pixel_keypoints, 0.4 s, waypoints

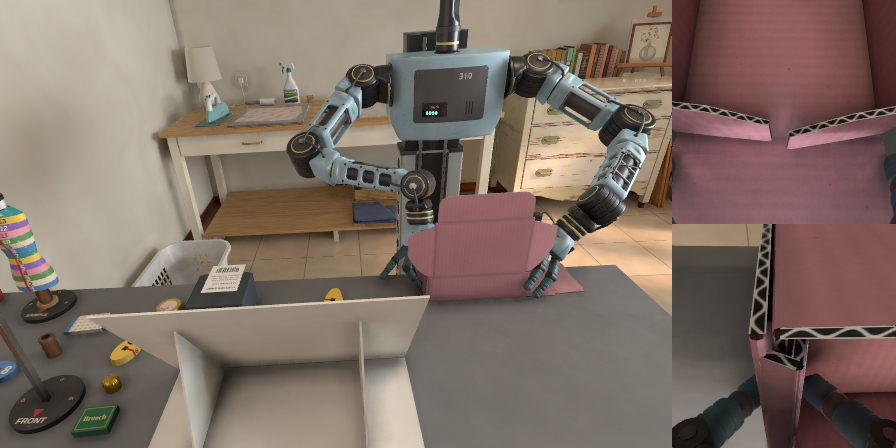R 203 129 911, 9 99 14, 100 -8 -2, 112, tips 19 -92 115, 19 93 114, -19 18 129, -19 -14 131. L 420 108 913, -65 68 35, -1 -46 89, 112, tips 18 74 127, 19 -79 124, -19 -74 125, -19 70 127. Base. Camera 1332, -6 -88 -47

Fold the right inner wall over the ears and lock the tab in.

R583508496558587497614580496t500500500i500500500m500499500r500502500 L720520502667549500690595507t501497502i501510505m499505502r500492503 B500500500
